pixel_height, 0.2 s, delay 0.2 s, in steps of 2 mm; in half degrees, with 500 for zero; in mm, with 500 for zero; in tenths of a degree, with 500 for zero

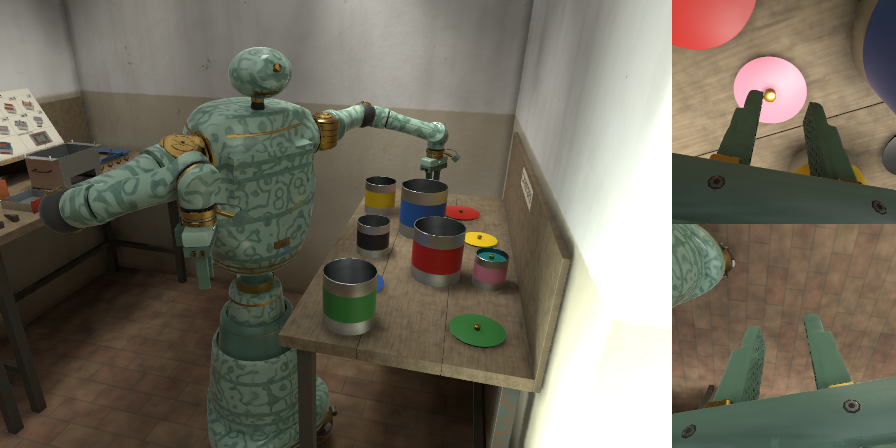R -252 471 821, 1 100 0, 9 0 -100, 33. L 383 592 1761, 0 100 1, -74 0 -67, 33. Base. Camera 1537, 0 39 92, 100 -1 0

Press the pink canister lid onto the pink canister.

R205276533 L423197443500513499500 B500500500
